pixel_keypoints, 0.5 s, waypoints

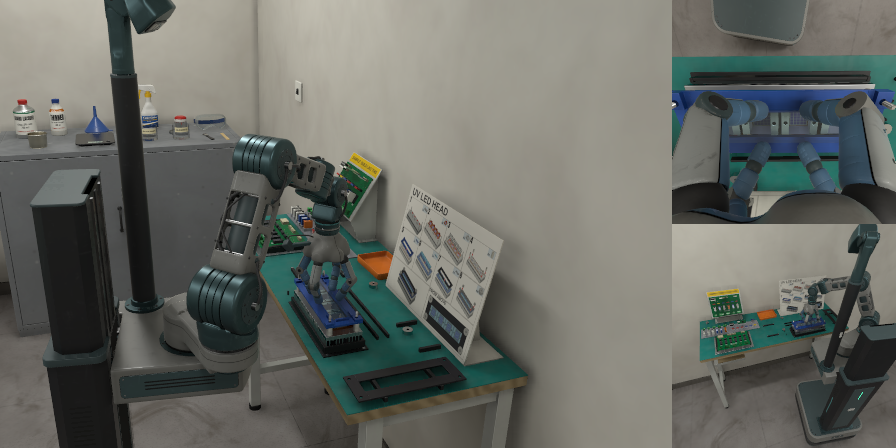R -25 166 1536, -3 93 36, 42 -32 85, 54, tips 0 -37 156, 37 0 156, 0 36 156, -36 0 156. Base. Camera 792, 3 -93 -36

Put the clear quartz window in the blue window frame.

R490533500480611495497589506t500489501i511500501m500511501r489500501 B500500500
